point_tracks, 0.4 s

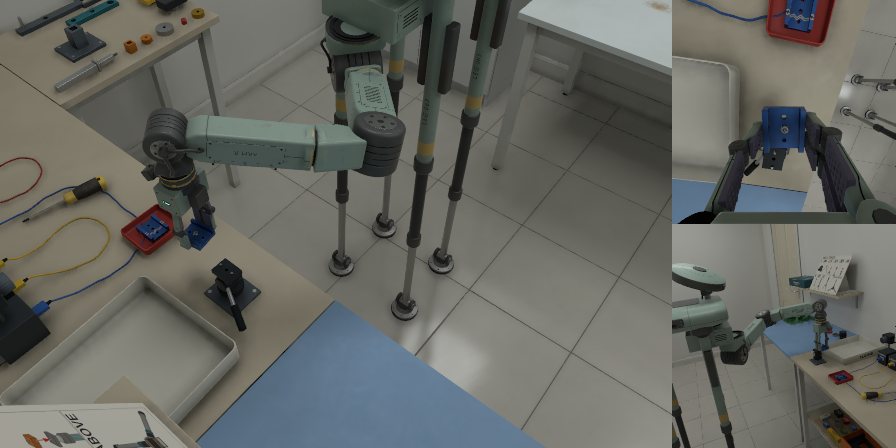R -277 12 1153, 1 64 77, 50 -67 55, 50. Base. Camera 1025, -1 -65 -76
0: (181.1, 187.2, 1.061)
1: (182.5, 241.5, 1.134)
2: (204.9, 217.6, 1.172)
base: (0.000, 0.000, 0.000)

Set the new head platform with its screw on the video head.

0: (209.6, 211.9, 1.033)
1: (208.5, 263.4, 1.110)
2: (232.6, 243.4, 1.140)
